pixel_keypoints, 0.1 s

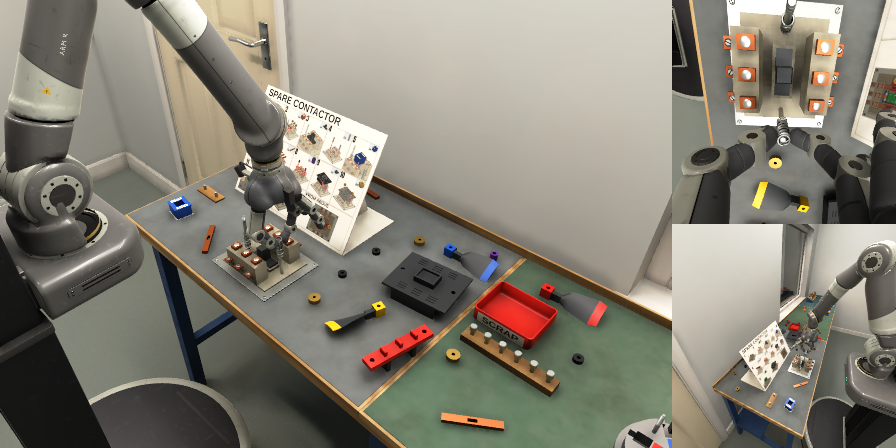R -124 29 1161, 5 78 63, 70 -47 53, 11, tips 0 -19 175, 30 106 172, 0 16 178, -30 97 176. Base. Camera 831, -1 -80 -60

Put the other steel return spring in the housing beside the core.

R436469516439538518446530512t500507498i500502499m500488495r500500500 B500500500
